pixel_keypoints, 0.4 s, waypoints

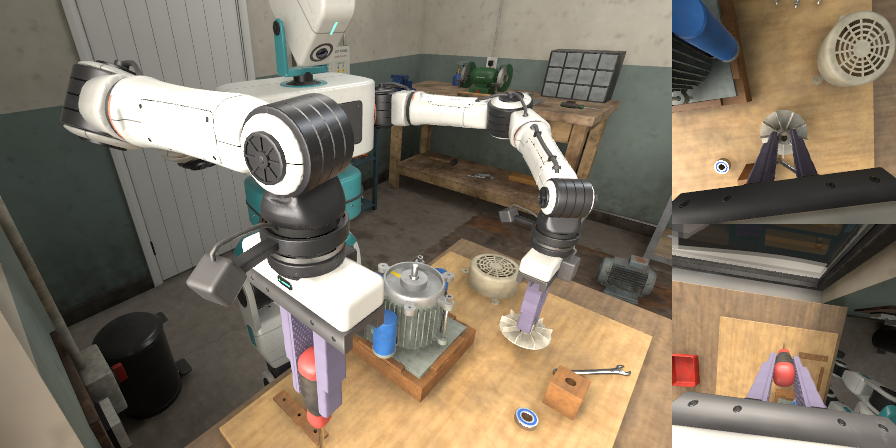R -20 170 386, 3 87 49, -70 -33 63, 29. L 368 184 716, 2 87 49, 71 -36 61, 23. Base. Camera 597, -2 -87 -49

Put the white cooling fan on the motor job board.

R473609500486751523473734477 L699591529687659517683667536
